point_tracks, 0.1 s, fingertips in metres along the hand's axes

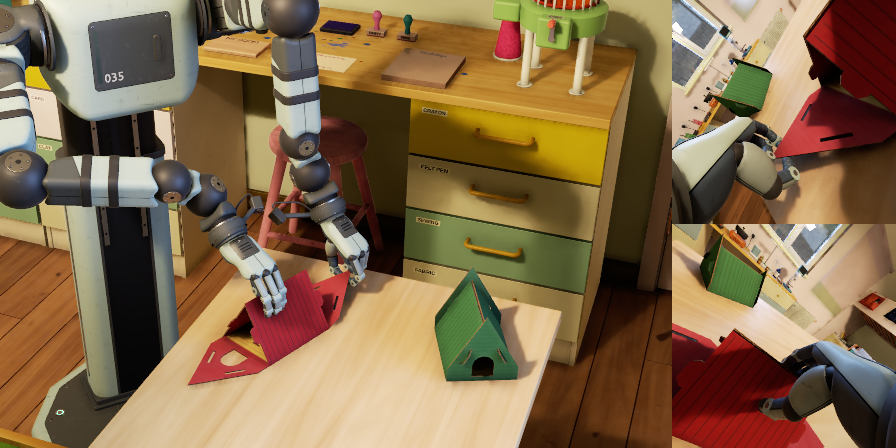R -105 125 1703, 22 89 40, 57 21 -79, 37, tips 12 11 104, 18 59 105, 3 62 105, -10 65 102. L 16 101 1851, 0 87 50, -73 -35 59, 0, tips 15 -31 90, 16 -51 91, 5 -37 55, -8 -35 50. Base. Camera 1046, 1 -86 -51
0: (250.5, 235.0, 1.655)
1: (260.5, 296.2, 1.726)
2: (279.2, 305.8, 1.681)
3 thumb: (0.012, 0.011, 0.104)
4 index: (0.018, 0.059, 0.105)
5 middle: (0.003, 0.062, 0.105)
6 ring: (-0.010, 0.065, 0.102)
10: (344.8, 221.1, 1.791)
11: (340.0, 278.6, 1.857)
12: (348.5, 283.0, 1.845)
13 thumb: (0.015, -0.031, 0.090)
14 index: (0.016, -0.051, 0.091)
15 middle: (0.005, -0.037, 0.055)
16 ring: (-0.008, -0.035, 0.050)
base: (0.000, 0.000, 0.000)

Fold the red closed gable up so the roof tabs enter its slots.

0: (250.8, 235.2, 1.656)
1: (263.0, 297.7, 1.721)
2: (276.9, 304.8, 1.687)
3 thumb: (0.012, 0.020, 0.104)
4 index: (0.018, 0.055, 0.104)
5 middle: (0.004, 0.058, 0.104)
6 ring: (-0.010, 0.064, 0.102)
10: (346.8, 211.5, 1.785)
11: (337.6, 271.9, 1.844)
12: (346.3, 276.2, 1.832)
13 thumb: (0.015, -0.033, 0.090)
14 index: (0.016, -0.050, 0.090)
15 middle: (0.005, -0.037, 0.056)
16 ring: (-0.008, -0.035, 0.049)
